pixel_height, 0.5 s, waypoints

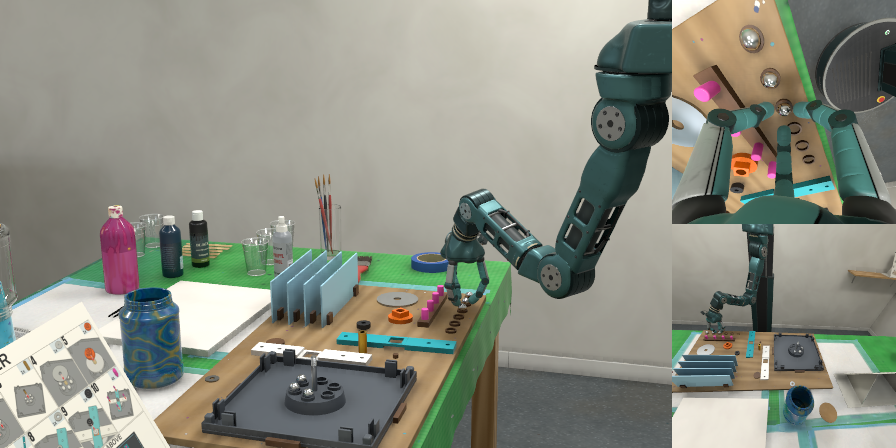R 274 703 1988, 0 100 -1, 33 -1 -94, 28, tips 0 -22 153, 19 11 153, -19 11 153. Base. Camera 753, -1 25 97, 100 3 0

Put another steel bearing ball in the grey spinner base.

R461302035501500500499t500501500i498499500m501499500 B500500500
